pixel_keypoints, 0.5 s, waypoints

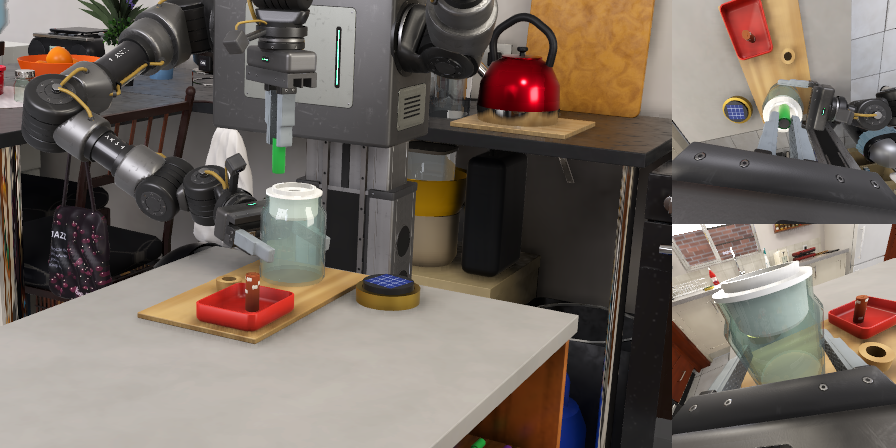R -59 33 1601, 66 37 -65, -74 15 -66, 93. L -78 -121 1546, -3 97 24, -56 -22 80, 16. Camera 1363, 3 -97 -25

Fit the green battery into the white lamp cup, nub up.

R408488500484526498431542502 L460255514453380512464385516
